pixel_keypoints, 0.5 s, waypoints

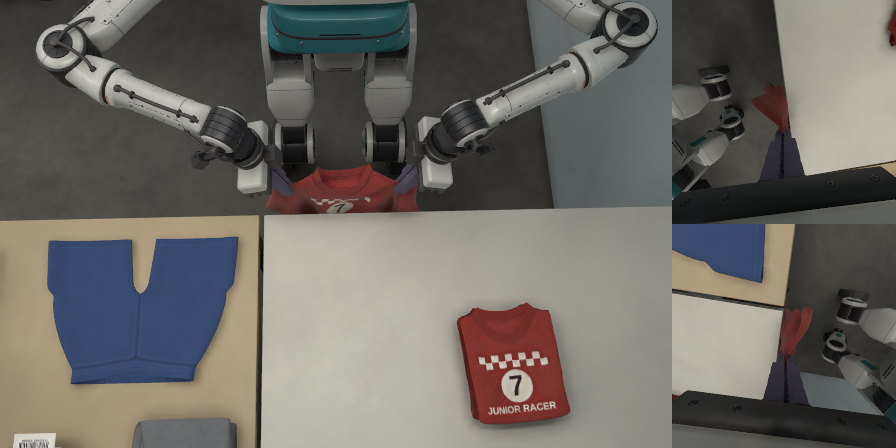R -100 -72 1212, 32 31 90, -2 -94 33, 3. L 132 -77 1213, -30 33 90, 3 94 -34, 3. Base. Camera 1246, -1 -29 -96

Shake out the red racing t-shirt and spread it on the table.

R424469492450503495450490492 L592462491566498494565486492 B500500500
